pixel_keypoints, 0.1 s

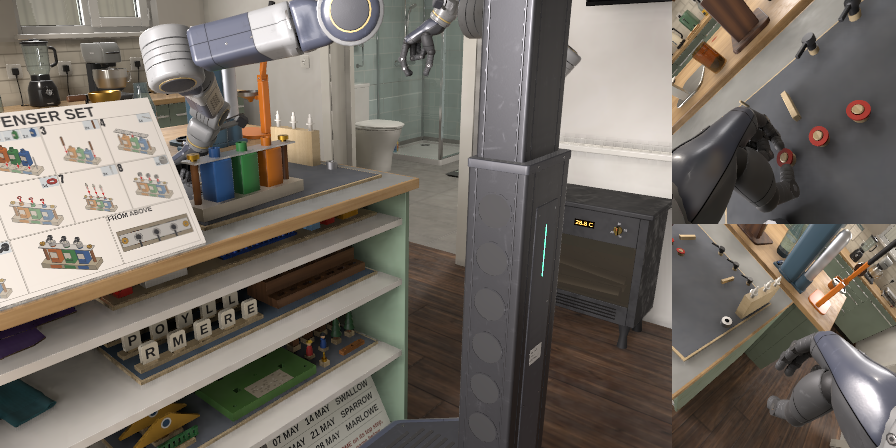R 222 -417 1546, 3 95 31, -87 -13 48, 34, tips 15 22 124, 24 72 126, 6 71 125, -10 40 66, -21 39 59. L -336 -78 1379, 3 95 31, 71 20 -67, 10, tips 17 -28 106, 18 -63 108, 6 -44 73, -10 -40 65, -22 -39 59. Base. Camera 1247, -3 -95 -32

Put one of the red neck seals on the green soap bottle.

R580201500590271499569271501t500500500i500500500m500500500r500500500l500500499 L356375499363449502360447497t501496499i501505499m500500498r500500497l501500497 B500500500
